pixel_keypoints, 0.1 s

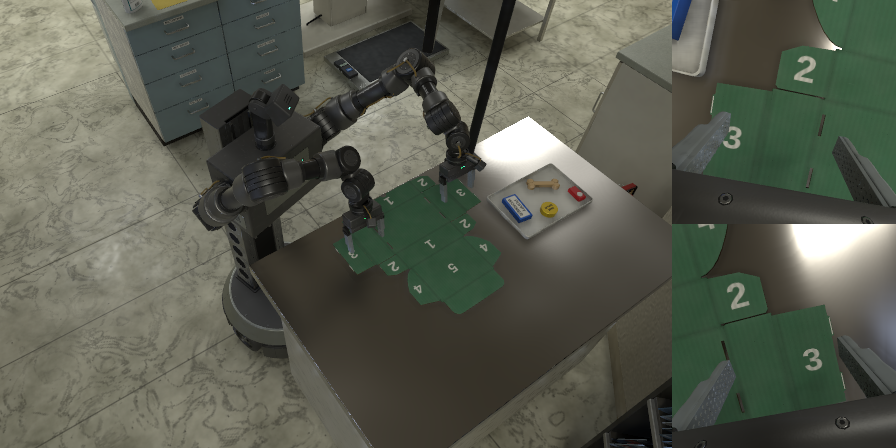R 91 50 1641, 15 76 64, -84 43 -32, 100. L 394 -107 1759, 15 75 64, -84 44 -32, 100. Base. Camera 1423, -1 -60 -80

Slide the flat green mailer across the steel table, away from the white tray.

R526488523547519522516546522 L618415523605470522633447522 B500500500
